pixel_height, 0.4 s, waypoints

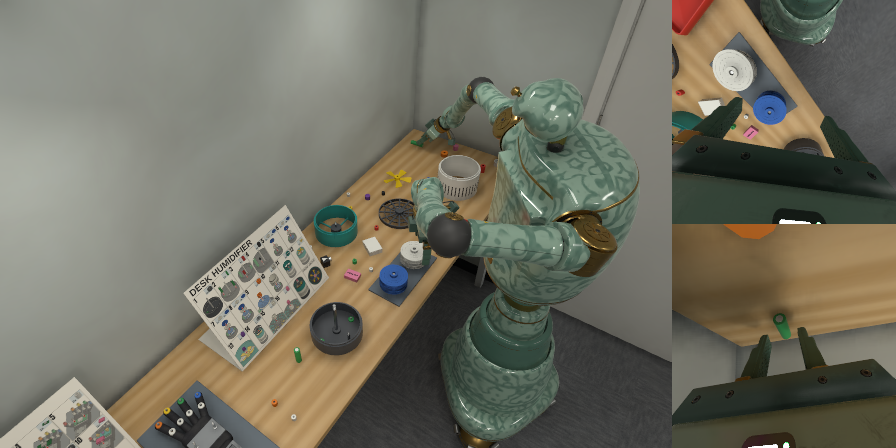R 313 1212 1775, -52 76 39, -57 3 -82, 38. L 197 1039 967, 0 100 0, 4 0 -100, 110. Base. Camera 1251, -4 69 72, 100 6 0

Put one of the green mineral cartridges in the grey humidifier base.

R420143013499499500500 L421245212 B500500500
